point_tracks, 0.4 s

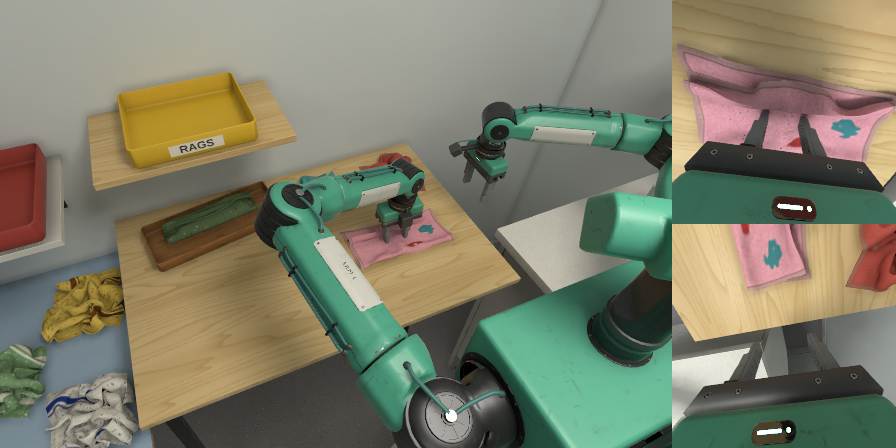R 369 -96 1168, -1 66 75, -39 -70 60, 68. L 160 31 1191, -1 67 74, 93 -26 24, 44. Base. Camera 921, 1 -67 -74
0: (487.0, 151.2, 1.078)
1: (484.6, 197.7, 1.141)
2: (465.4, 176.2, 1.194)
10: (399.5, 203.0, 1.102)
11: (405.1, 231.4, 1.199)
12: (383.7, 237.7, 1.183)
base: (0.000, 0.000, 0.000)

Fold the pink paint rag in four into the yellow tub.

10: (399.7, 203.6, 1.105)
11: (405.2, 231.9, 1.201)
12: (383.9, 238.2, 1.186)
